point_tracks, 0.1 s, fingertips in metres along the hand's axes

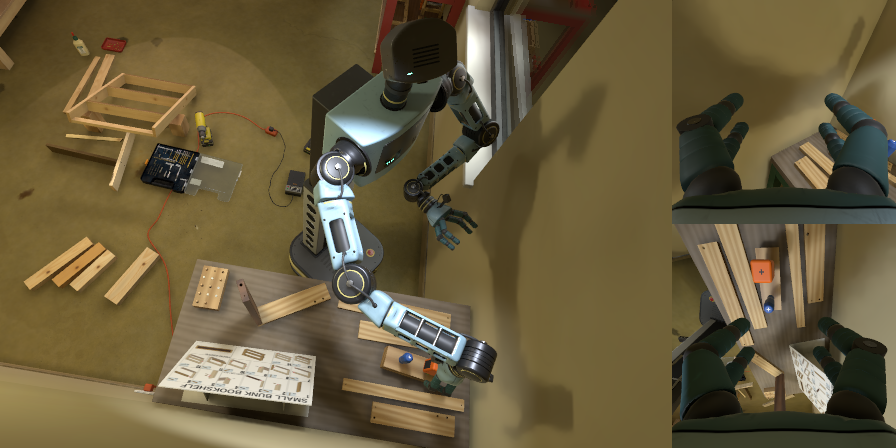R 265 377 1011, -14 41 90, -31 85 -43, 70, tips 19 -43 131, 19 43 131, -19 43 131, -19 -43 131. L 410 37 1261, 67 68 -29, -72 49 -49, 84, tips 19 50 131, 19 -50 131, -19 -50 131, -19 50 131. Base. Camera 1441, 8 -40 -91
0: (455.8, 364.1, 0.902)
1: (440.0, 350.9, 1.030)
2: (433.2, 385.6, 0.991)
3 thumb: (0.019, -0.043, 0.131)
4 index: (0.019, 0.043, 0.131)
5 middle: (-0.019, 0.043, 0.131)
6 ring: (-0.019, -0.043, 0.131)
10: (433.9, 209.6, 1.297)
11: (452.1, 242.8, 1.236)
12: (470.1, 226.6, 1.287)
13 thumb: (0.019, 0.050, 0.131)
14 index: (0.019, -0.050, 0.131)
15 middle: (-0.019, -0.050, 0.131)
16 ring: (-0.019, 0.050, 0.131)
base: (0.000, 0.000, 0.000)

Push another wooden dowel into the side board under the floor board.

0: (455.4, 364.5, 0.902)
1: (439.8, 351.3, 1.029)
2: (432.9, 386.0, 0.990)
3 thumb: (0.019, -0.042, 0.131)
4 index: (0.019, 0.044, 0.131)
6 ring: (-0.019, -0.044, 0.131)
10: (433.6, 209.8, 1.296)
11: (451.8, 243.0, 1.235)
12: (469.9, 226.7, 1.286)
13 thumb: (0.019, 0.051, 0.131)
15 middle: (-0.019, -0.051, 0.131)
16 ring: (-0.019, 0.051, 0.131)
base: (0.001, -0.001, -0.102)
